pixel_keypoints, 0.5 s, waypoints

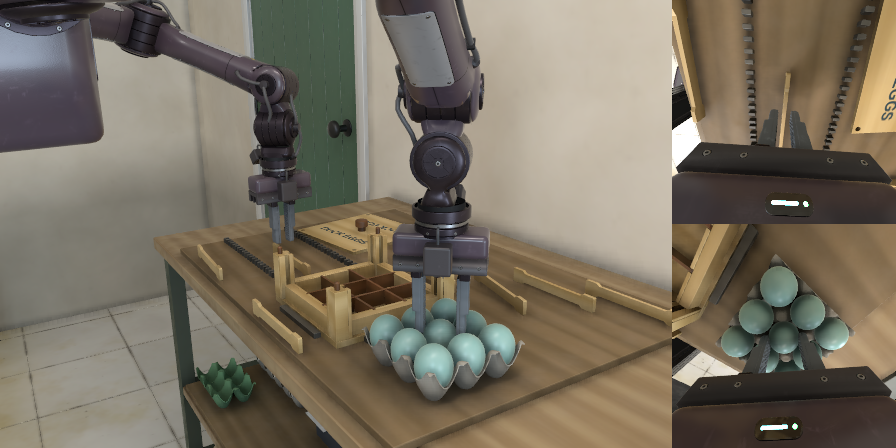R 131 123 776, 4 96 28, 96 4 -27, 39. L -102 22 1202, 4 96 28, 88 -16 45, 16. Base. Camera 416, -3 -96 -28

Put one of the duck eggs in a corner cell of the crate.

R604508499574641502633649497 L443425499455513500438518500 B501500500
